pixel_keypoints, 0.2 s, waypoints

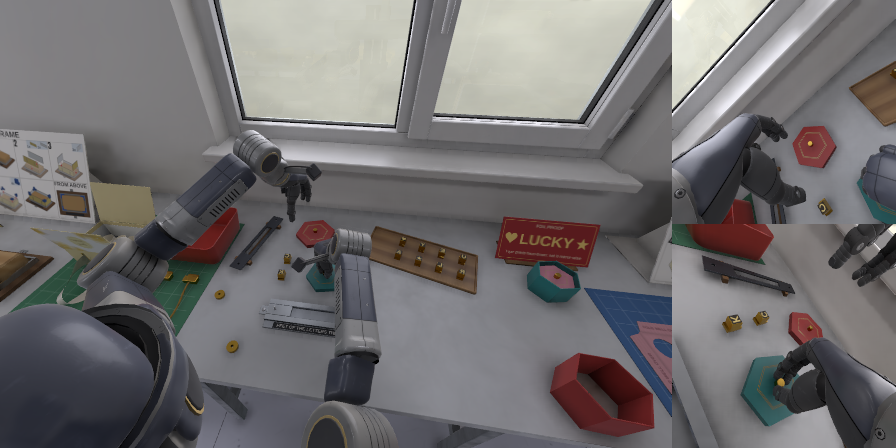R -30 133 713, 0 74 67, -39 -62 68, 6, tips 15 36 124, 24 57 125, 6 57 125, -10 41 58, -22 41 52. L -101 -48 697, 0 74 67, -28 64 -71, 78, tips 15 1 124, 24 -90 125, 6 -94 125, -10 -40 66, -21 -39 60. Base. Camera 606, 0 -74 -67

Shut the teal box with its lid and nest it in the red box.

R487525501489573505488566496t501507498i499497499m500498499r500500500l500500500 L466428573464494580473469552t500487500i500512500m500512500r500500500l500500500 B500500500
